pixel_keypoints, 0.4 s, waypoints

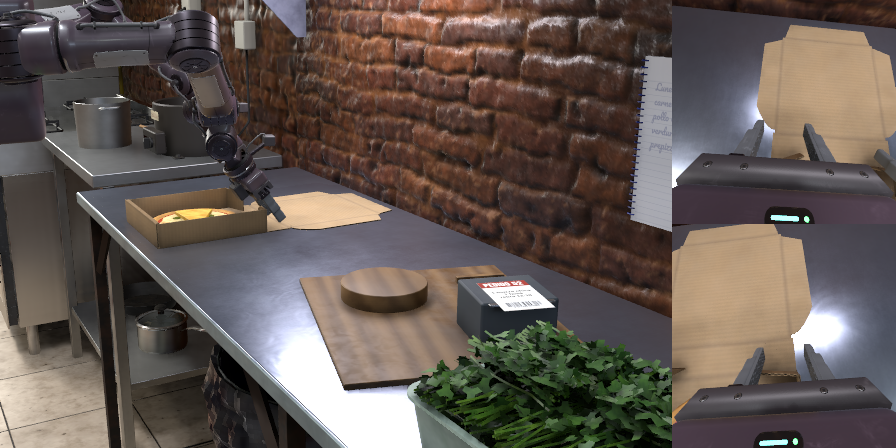R -141 -26 1864, 50 72 48, 47 24 -85, 56. L -215 -122 2042, 50 72 48, 47 24 -85, 56. Base. Camera 519, -1 -96 -27

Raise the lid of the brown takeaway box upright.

R390425488414480487426490490 L385389505418448505405438505
